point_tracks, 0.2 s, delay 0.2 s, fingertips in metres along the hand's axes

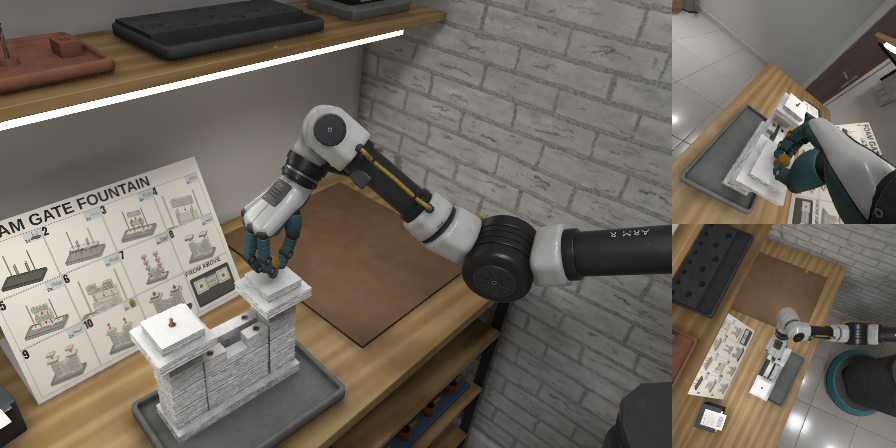R -96 64 840, -7 83 56, -74 33 -58, 9, tips 15 35 124, 24 57 125, 6 60 125, -10 43 56, -22 42 51. Base. Camera 1575, 6 -83 -56
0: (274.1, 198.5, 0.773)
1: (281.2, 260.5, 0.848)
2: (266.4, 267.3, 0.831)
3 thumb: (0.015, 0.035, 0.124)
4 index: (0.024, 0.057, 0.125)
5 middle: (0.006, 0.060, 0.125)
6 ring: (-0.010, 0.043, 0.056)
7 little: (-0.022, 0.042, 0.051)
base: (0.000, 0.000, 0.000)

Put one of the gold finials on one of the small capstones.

0: (274.3, 202.4, 0.777)
1: (279.5, 264.7, 0.850)
2: (269.2, 269.6, 0.839)
3 thumb: (0.015, 0.034, 0.124)
4 index: (0.024, 0.056, 0.125)
5 middle: (0.006, 0.059, 0.125)
7 little: (-0.021, 0.041, 0.052)
